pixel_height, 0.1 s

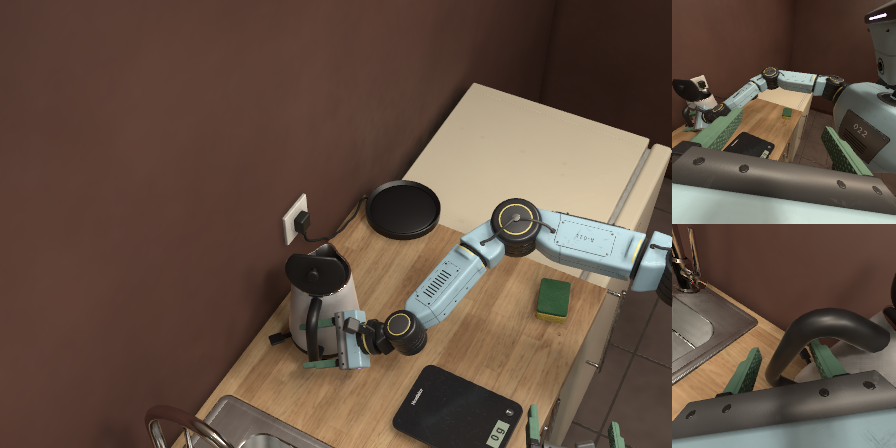R -113 1508 1040, -92 37 13, -7 -50 87, 65. L 304 1203 682, 13 25 96, 97 16 -17, 110. Camera 1619, -3 74 67, 100 4 0

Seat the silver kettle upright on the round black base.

R310345113 L572422417
